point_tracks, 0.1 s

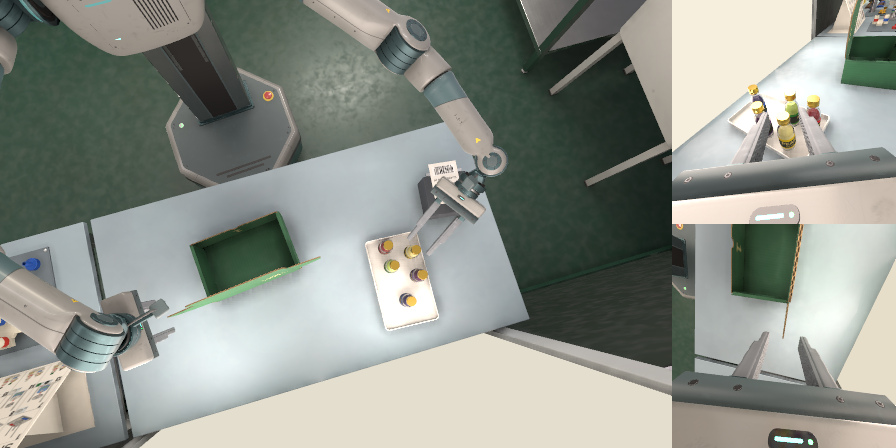R -370 202 853, -2 10 99, 37 92 -9, 50. L 218 48 1020, -57 76 31, -78 -62 9, 49. Base. Camera 1132, 0 -15 -99
0: (134.9, 326.4, 0.734)
1: (156.4, 302.1, 0.856)
2: (167.3, 333.1, 0.850)
10: (451.1, 205.5, 0.982)
11: (409.4, 233.4, 1.023)
12: (431.0, 250.3, 1.017)
base: (0.000, 0.000, 0.000)

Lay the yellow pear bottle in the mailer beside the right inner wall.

0: (134.9, 326.6, 0.734)
1: (156.3, 302.3, 0.857)
2: (167.2, 333.3, 0.851)
10: (445.8, 211.1, 0.995)
11: (404.8, 238.5, 1.036)
12: (426.2, 255.2, 1.030)
